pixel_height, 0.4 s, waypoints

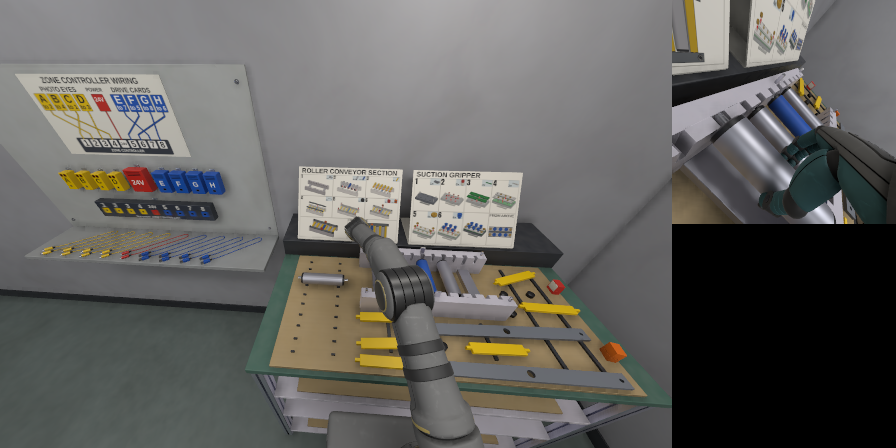R 173 618 548, 0 100 -2, 100 0 -7, 36, tips 12 13 104, 17 62 106, 3 63 105. Base. Camera 715, 0 60 80, 100 0 0

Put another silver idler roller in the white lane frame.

R382271085500500500485t502525494i500483496m500490498
